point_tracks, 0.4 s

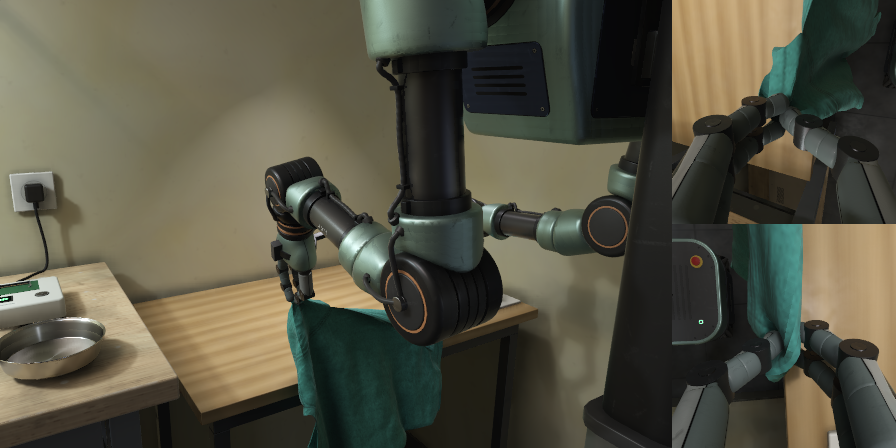R 203 203 1127, -37 92 10, -52 -30 80, 0, tips 0 -8 146, 12 6 147, -12 6 148. L -67 123 933, -3 78 63, 48 56 -67, 0, tips 0 5 146, 12 -4 148, -12 -6 147. Base. Camera 520, 1 -97 -24
0: (453.2, 267.0, 1.115)
1: (434.0, 320.8, 1.119)
2: (427.7, 316.6, 1.135)
3: (0.000, -0.008, 0.146)
4: (0.012, 0.006, 0.147)
5: (-0.012, 0.006, 0.148)
10: (295.4, 241.7, 0.857)
11: (299.1, 297.1, 0.926)
12: (294.2, 289.7, 0.939)
13: (0.000, 0.005, 0.146)
14: (0.012, -0.004, 0.148)
15: (-0.012, -0.006, 0.147)
base: (0.000, 0.000, 0.000)

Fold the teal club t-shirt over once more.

0: (451.9, 267.3, 1.120)
1: (432.9, 321.1, 1.123)
2: (426.6, 317.0, 1.139)
3: (0.000, 0.024, 0.126)
4: (0.012, -0.018, 0.134)
5: (-0.012, -0.021, 0.133)
10: (294.0, 241.9, 0.862)
11: (297.9, 297.3, 0.930)
12: (293.0, 290.0, 0.943)
13: (0.000, -0.024, 0.126)
14: (0.012, 0.021, 0.133)
15: (-0.012, 0.018, 0.133)
base: (0.105, 0.002, 0.012)
